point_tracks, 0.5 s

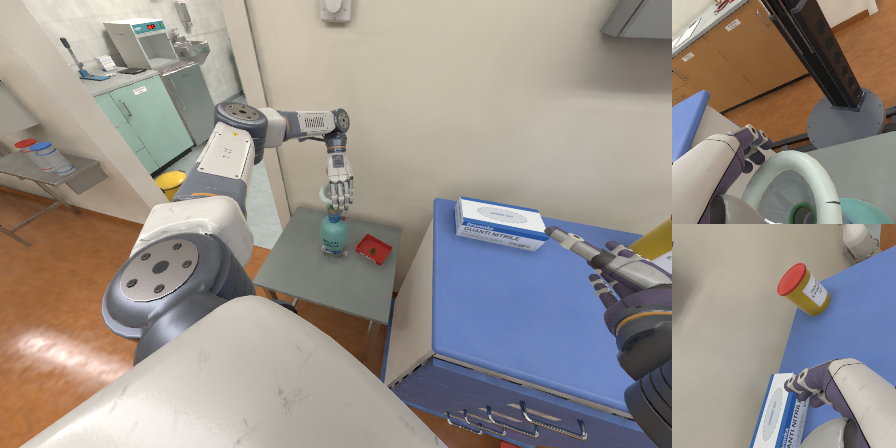R 357 27 321, -5 -60 80, 94 23 24, 96, tips 15 -12 123, 21 106 124, 4 106 125, -13 107 122, -28 104 102. L -5 -96 752, 0 67 74, -14 -74 66, 96, tips 16 30 112, 21 -125 111, 4 -120 117, -12 -117 115, -27 -111 98. Base. Head 46 48. Camera 1530, 0 -67 -74
0: (697.3, 321.2, 0.225)
1: (555.7, 232.9, 0.307)
2: (611.0, 249.9, 0.335)
3: (0.015, -0.012, 0.123)
4: (0.021, 0.106, 0.124)
5: (0.004, 0.106, 0.125)
6: (-0.013, 0.107, 0.122)
7: (-0.028, 0.104, 0.102)
10: (333.3, 163.3, 0.663)
11: (331.3, 183.6, 0.790)
12: (336.0, 206.2, 0.714)
13: (0.016, 0.030, 0.112)
14: (0.021, -0.125, 0.111)
15: (0.004, -0.120, 0.117)
16: (-0.012, -0.117, 0.115)
17: (-0.027, -0.111, 0.098)
base: (0.000, 0.000, 0.000)
head: (0.810, 0.832)

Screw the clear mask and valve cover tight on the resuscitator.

0: (696.8, 321.3, 0.224)
1: (555.0, 232.8, 0.307)
2: (610.6, 249.8, 0.334)
10: (332.8, 163.1, 0.663)
11: (317.1, 190.3, 0.765)
12: (349.5, 198.2, 0.738)
13: (0.015, 0.027, 0.114)
14: (0.021, -0.121, 0.114)
15: (0.004, -0.121, 0.116)
16: (-0.012, -0.121, 0.112)
17: (-0.028, -0.117, 0.092)
head: (0.807, 0.830)
